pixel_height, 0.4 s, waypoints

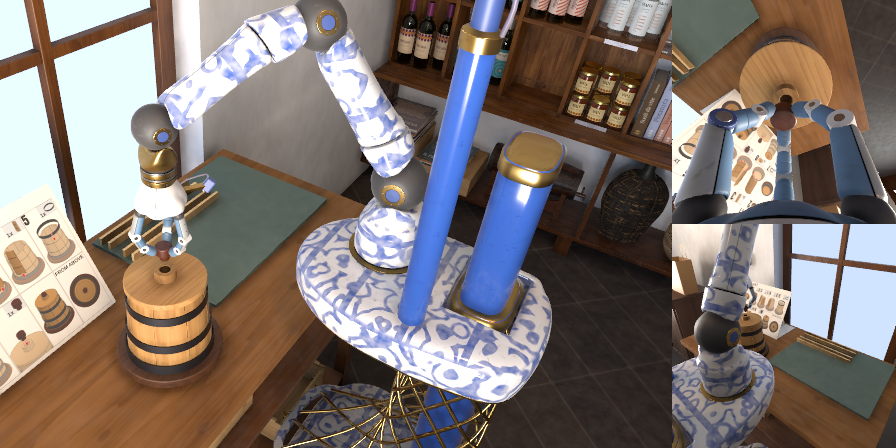R -240 770 896, 0 100 1, 2 1 -100, 25, tips 0 -20 146, 16 9 146, -20 11 146. Base. Camera 1049, 6 61 79, 99 -10 0

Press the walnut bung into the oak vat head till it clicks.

R162246278499500501485t500515493i481489489m519490490
